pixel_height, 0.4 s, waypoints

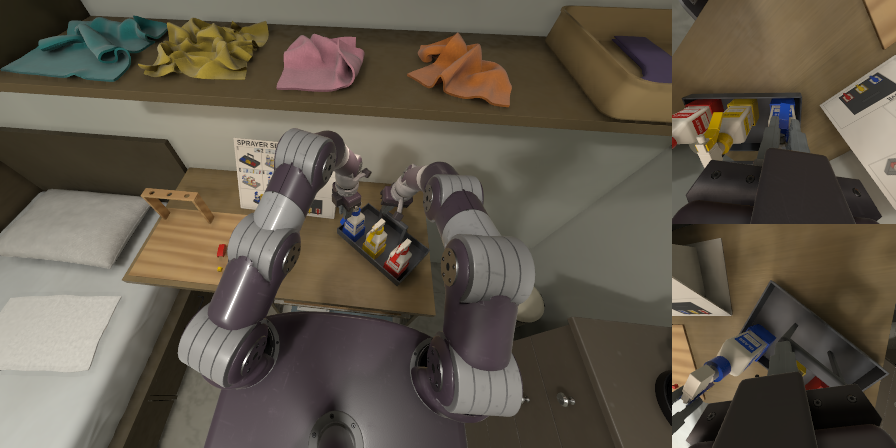R 181 755 566, -21 95 21, 98 21 2, 0. L 33 714 519, 0 100 0, -54 0 84, 15. Base. Camera 916, 0 83 55, 100 0 0

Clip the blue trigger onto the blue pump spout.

R383210150500500500501 L347210202500483499485 B500500500
